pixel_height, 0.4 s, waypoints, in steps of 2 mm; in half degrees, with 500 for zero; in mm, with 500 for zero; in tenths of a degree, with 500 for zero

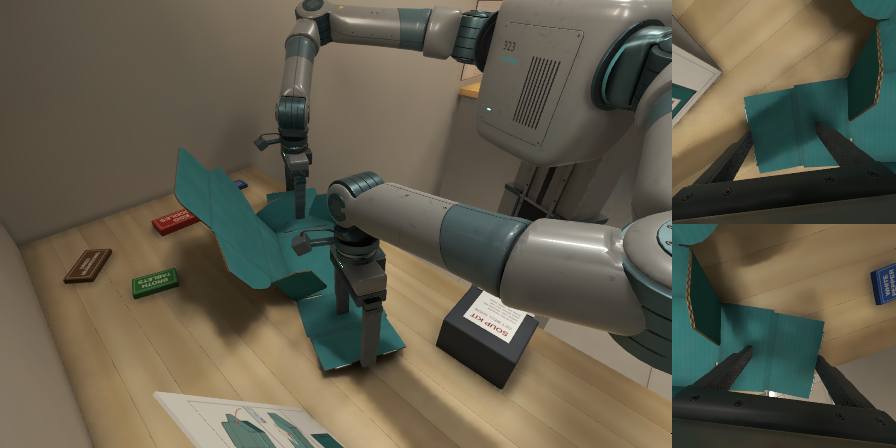R -106 504 830, -4 99 9, -31 -10 94, 114. L 43 504 387, 3 99 -10, -32 11 94, 114. Base. Camera 1405, 1 57 82, 100 -2 0

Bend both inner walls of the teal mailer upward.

R296198460518500505492 L351321454473500490492 B500500500
